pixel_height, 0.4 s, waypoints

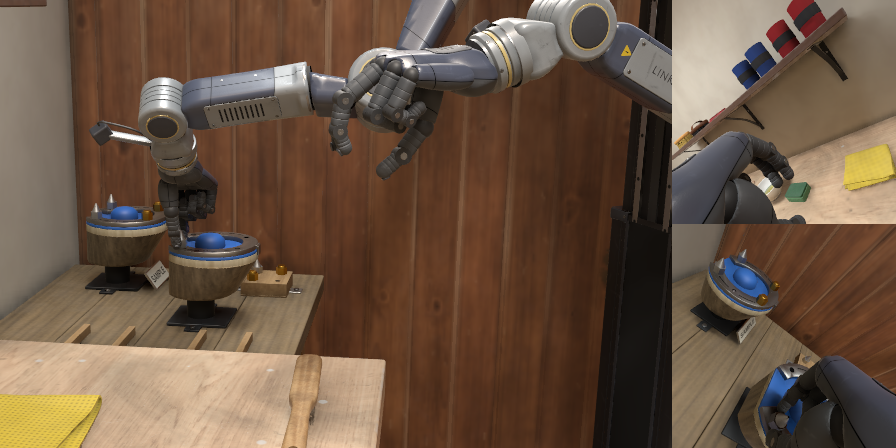R -232 357 1411, 0 100 0, 12 0 99, 9, tips 15 31 124, 15 65 126, 7 45 63, -10 42 56, -22 42 51. L 31 141 898, -48 87 -13, 82 50 29, 36, tips 15 -21 125, 24 -72 125, 6 -72 125, -10 -40 66, -21 -39 59. Base. Camera 501, 0 23 97, 100 -2 0

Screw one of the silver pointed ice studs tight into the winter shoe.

R178236145500405500503t500498500i500501499m500499507r500499506l500498504 L365151361500500500499t500500500i500500500m500500500r500500499l500500500 B500500500
